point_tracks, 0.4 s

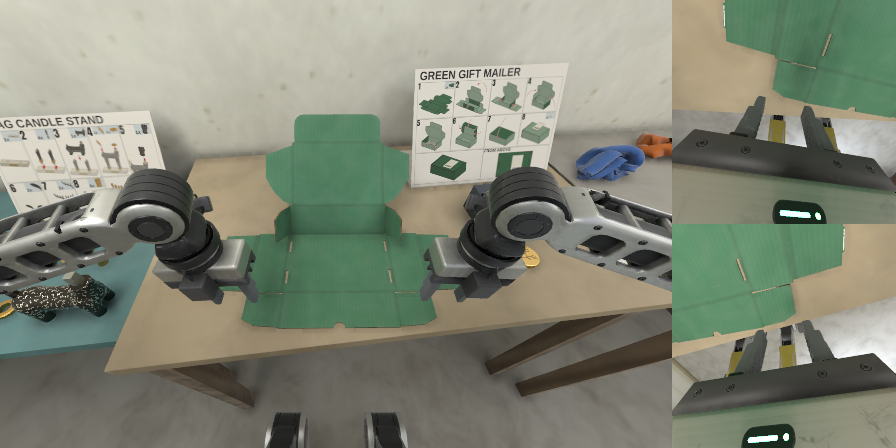R 179 115 420, -8 65 75, 100 5 7, 50. L -167 118 418, 9 65 75, 100 -6 -6, 50. Base. Head 0 49. Camera 485, 0 -66 -75
0: (479.5, 251.3, 0.330)
1: (421.9, 291.5, 0.418)
2: (462.7, 292.8, 0.422)
10: (198.3, 253.5, 0.327)
11: (254.8, 293.2, 0.415)
12: (213.6, 295.0, 0.420)
base: (0.000, 0.000, 0.000)
head: (0.000, 0.851)

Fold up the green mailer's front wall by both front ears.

0: (481.7, 262.1, 0.325)
1: (423.0, 300.8, 0.412)
2: (464.3, 302.1, 0.417)
10: (195.8, 264.8, 0.322)
11: (253.7, 302.5, 0.410)
12: (212.0, 304.4, 0.414)
